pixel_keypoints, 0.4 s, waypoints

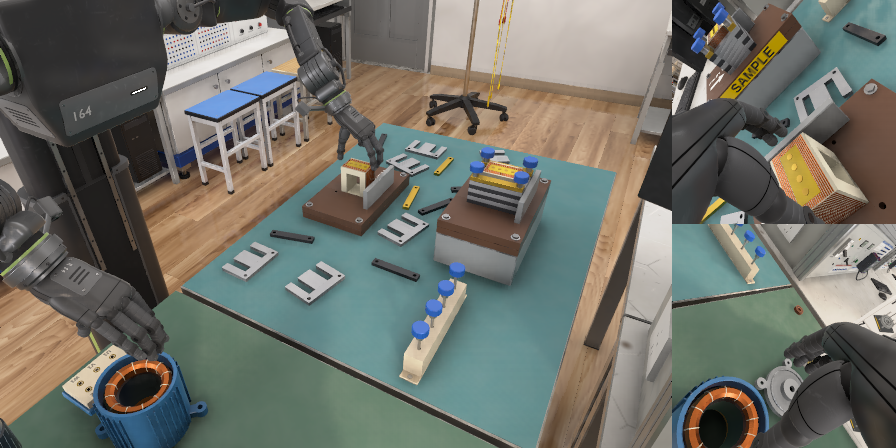R -255 132 575, 3 81 58, 98 7 -16, 81, tips 13 -10 103, 18 89 104, 3 90 105, -11 90 102, -24 88 86. L 48 -142 1070, 6 79 60, -84 -29 45, 76, tips 13 5 105, 20 -84 105, 5 -84 105, -8 -34 55, -18 -33 50. Base. Camera 617, -3 -81 -58

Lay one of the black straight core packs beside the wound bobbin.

R253547500249656500325670500 L519312486500381488541397485t500501500i500500500m500500500r500500500l500500500 B500500500
